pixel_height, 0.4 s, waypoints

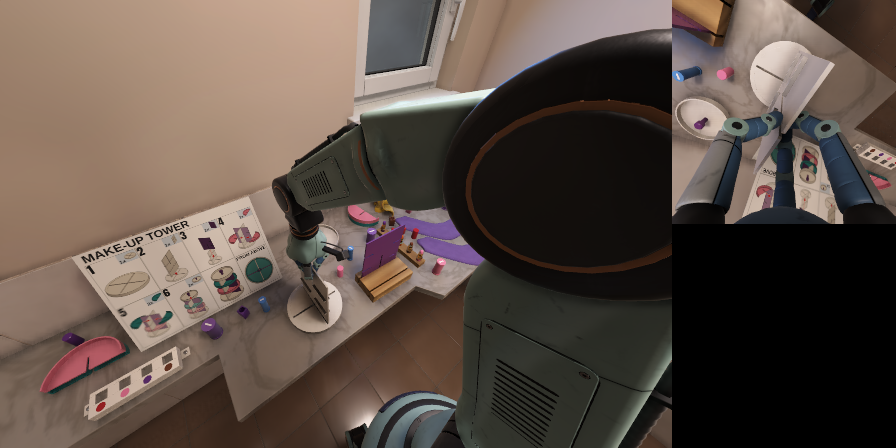R -66 488 331, 0 100 1, -83 0 -55, 0, tips 0 -9 146, 5 4 146, -5 4 146. Base. Head -14 44. Camera 685, 0 70 72, 100 0 0

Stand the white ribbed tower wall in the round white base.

R310272189500500500531t500525484i471482474m528483473 B500500500
